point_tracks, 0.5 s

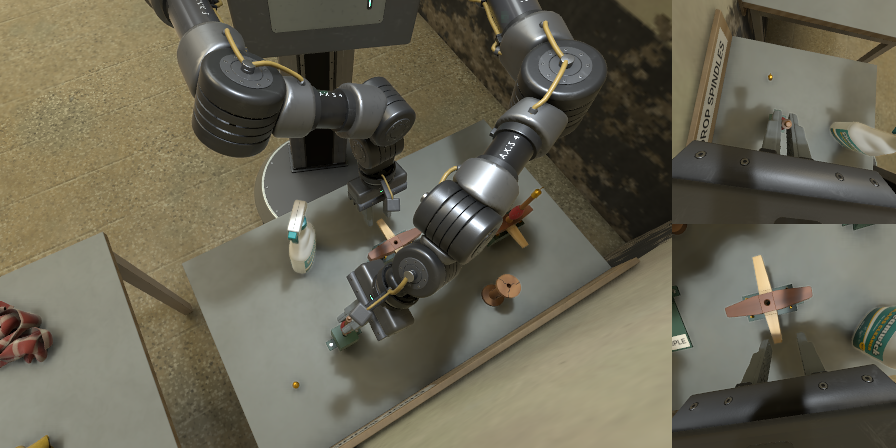R 91 -19 847, 10 59 80, -88 43 -21, 36. L 20 168 669, -50 55 68, -43 -83 36, 9. Base. Camera 1604, 2 -40 -92
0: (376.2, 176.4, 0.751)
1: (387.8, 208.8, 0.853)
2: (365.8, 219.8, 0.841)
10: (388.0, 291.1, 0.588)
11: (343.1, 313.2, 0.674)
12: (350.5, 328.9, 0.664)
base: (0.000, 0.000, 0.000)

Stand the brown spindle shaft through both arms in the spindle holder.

0: (313.6, 150.1, 0.745)
1: (334.8, 187.0, 0.844)
2: (310.7, 198.6, 0.832)
10: (419.6, 235.0, 0.553)
11: (369.2, 268.2, 0.638)
12: (374.9, 279.1, 0.630)
